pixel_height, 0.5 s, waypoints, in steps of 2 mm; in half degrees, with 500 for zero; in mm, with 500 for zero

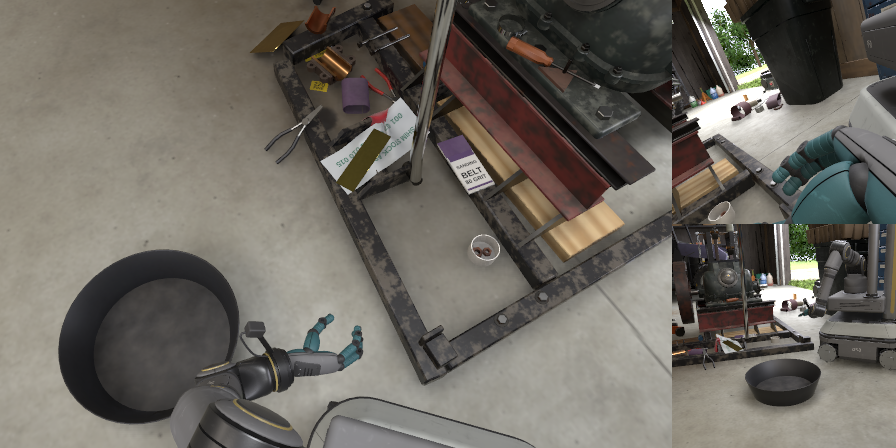R 27 797 230, 43 39 82, 89 -2 -46, 35, tips 13 15 105, 18 64 106, 3 63 105. Camera 1084, 2 88 47, 100 -2 0

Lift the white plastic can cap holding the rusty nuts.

R402292125478492504496t500502500i500497500m500499500
